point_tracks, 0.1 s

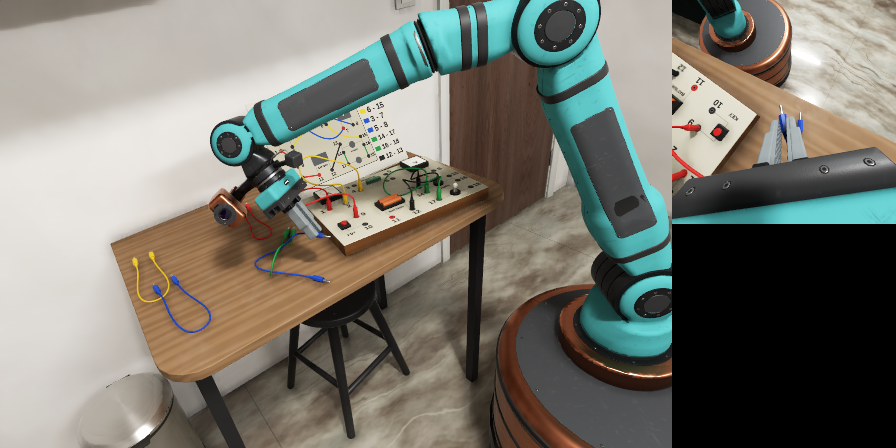R -46 12 823, 62 76 20, -31 47 -83, 9. Base. Camera 1298, -15 -84 -52
0: (272.8, 182.2, 0.799)
1: (314.3, 225.7, 0.835)
2: (309.2, 232.6, 0.811)
base: (0.000, 0.000, 0.000)

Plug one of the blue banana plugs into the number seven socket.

0: (262.3, 146.3, 0.740)
1: (298.8, 198.5, 0.790)
2: (298.4, 201.9, 0.772)
